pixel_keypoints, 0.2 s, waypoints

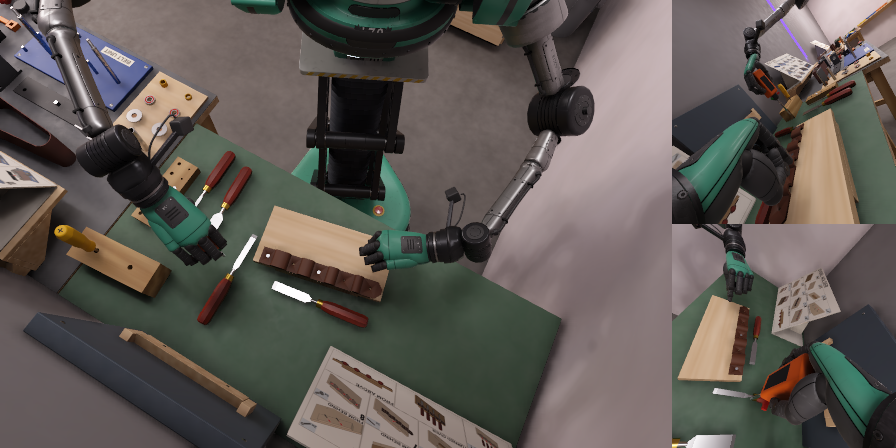R -233 21 716, -2 32 95, 71 67 -21, 38, tips 15 21 124, 21 73 125, 4 74 126, -12 71 121, -28 70 109. L 67 58 837, -53 28 80, 85 17 50, 0, tips 21 -44 81, 18 -48 124, 6 -44 74, -10 -40 66, -22 -39 60. Base. Camera 1732, 4 -33 -94

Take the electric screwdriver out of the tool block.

R384476512394500508410524512t500511498i500494499m500495498r500499500l500500500 L568518500t500500500i499500500m500500500r500500500l500500500 B500500500
